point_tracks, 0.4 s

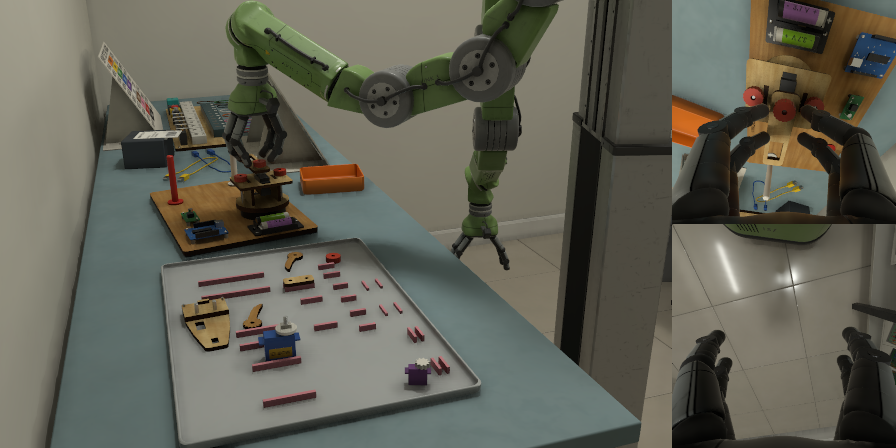R 389 111 1887, 3 93 36, -100 5 -5, 126, tips 18 -74 147, 18 74 147, -18 74 147, -18 -74 147. L -161 -137 1380, -1 90 43, -85 22 -49, 34, tips 18 26 147, 18 -25 146, -18 -25 146, -18 25 147. Base. Camera 1314, -3 -93 -36
0: (478.8, 222.6, 1.844)
1: (503.3, 262.0, 1.890)
2: (450.6, 265.0, 1.884)
3: (0.018, -0.074, 0.147)
4: (0.018, 0.074, 0.147)
5: (-0.018, 0.074, 0.147)
6: (-0.018, -0.074, 0.147)
10: (252.3, 95.9, 1.328)
11: (242.3, 157.0, 1.367)
12: (266.7, 152.3, 1.394)
13: (0.018, 0.026, 0.147)
14: (0.018, -0.025, 0.146)
15: (-0.018, -0.025, 0.146)
16: (-0.018, 0.025, 0.147)
base: (0.000, 0.000, 0.000)

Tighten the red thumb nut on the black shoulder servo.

0: (478.8, 222.6, 1.844)
1: (503.3, 262.0, 1.891)
2: (450.6, 265.1, 1.884)
10: (250.8, 96.2, 1.325)
11: (247.4, 160.2, 1.342)
12: (251.9, 152.8, 1.393)
15: (-0.018, -0.024, 0.146)
16: (-0.018, 0.024, 0.147)
